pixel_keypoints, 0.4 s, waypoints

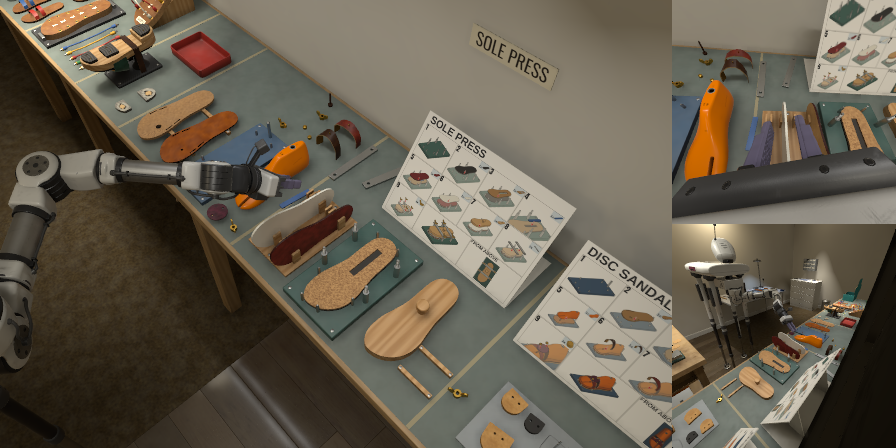R -111 -103 1353, 65 -2 76, 72 34 -61, 30. Base. Camera 2043, -1 -59 -80

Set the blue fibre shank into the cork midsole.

R425401552448404552461420558 B500500500
